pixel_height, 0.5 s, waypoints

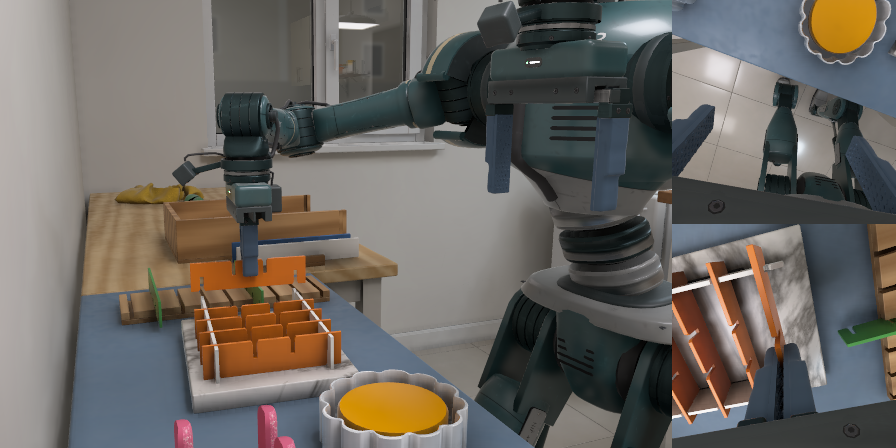R -122 220 846, 0 100 0, -29 0 96, 3. L 186 70 546, 0 100 0, -47 0 88, 110. Base. Camera 324, 0 19 98, 100 0 0

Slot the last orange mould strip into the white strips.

R249269098499500500497 L545187253 B500500500
